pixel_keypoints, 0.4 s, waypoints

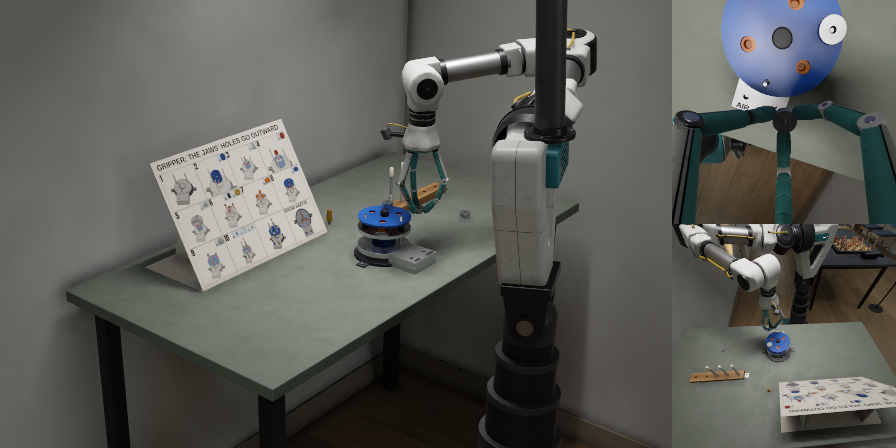R 189 -38 2381, -1 92 40, 74 -26 62, 19, tips 0 -16 198, 14 8 199, -14 8 198. Base. Camera 1043, 1 -92 -40

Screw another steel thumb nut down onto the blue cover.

R568393499566470499567465499t500507498i488493496m511494496 B500500500
